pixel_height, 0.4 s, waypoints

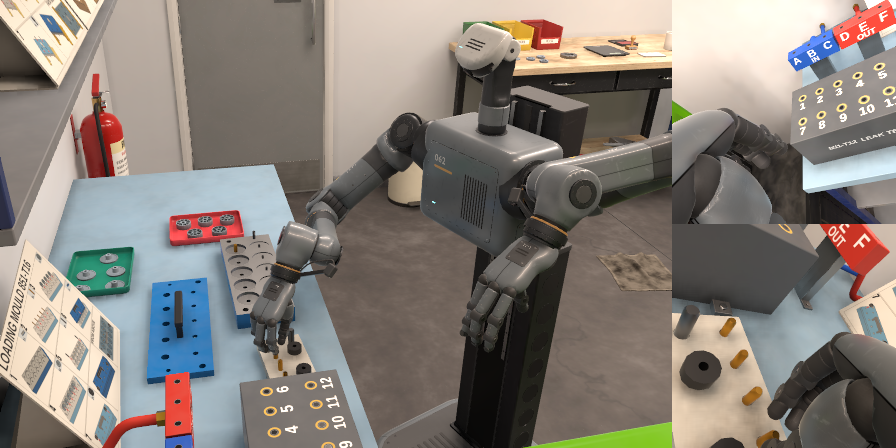R -117 869 1124, -1 100 0, -52 0 -86, 16, tips 17 30 123, 25 62 125, 6 63 125, -13 40 67. L 256 598 840, 0 100 0, 79 -1 61, 96, tips 17 13 122, 29 -106 123, 6 -107 125, -18 -107 121. Base. Camera 928, 0 46 89, 100 -1 0

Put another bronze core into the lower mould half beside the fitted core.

R275348044500500500487t500505500i499491499m500491499r500500500 L497317330 B500500500
